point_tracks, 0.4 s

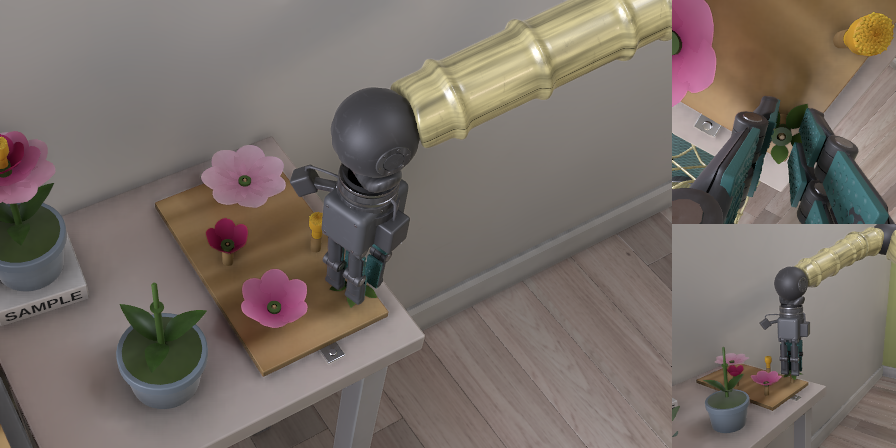R 22 57 1125, -7 63 77, 65 -56 51, 20. Camera 951, 7 -63 -77
0: (363.9, 205.2, 1.032)
1: (342.9, 282.7, 1.115)
2: (365.3, 262.4, 1.135)

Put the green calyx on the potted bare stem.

0: (363.6, 205.5, 1.033)
1: (343.3, 282.2, 1.116)
2: (364.0, 263.4, 1.135)
